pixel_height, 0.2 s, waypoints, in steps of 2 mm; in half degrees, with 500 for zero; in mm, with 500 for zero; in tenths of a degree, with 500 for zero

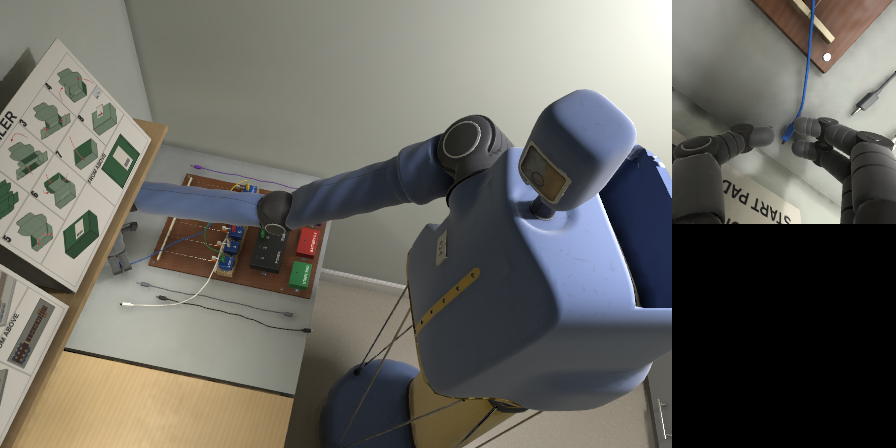R -498 1536 822, 1 100 -1, 47 -1 -88, 20, tips 0 -22 159, 15 20 160, -15 21 160. Base. Camera 1557, 10 83 55, 99 -12 0

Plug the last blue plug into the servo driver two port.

R118259011500500500499t500500500i500501499m500500500 B500500500
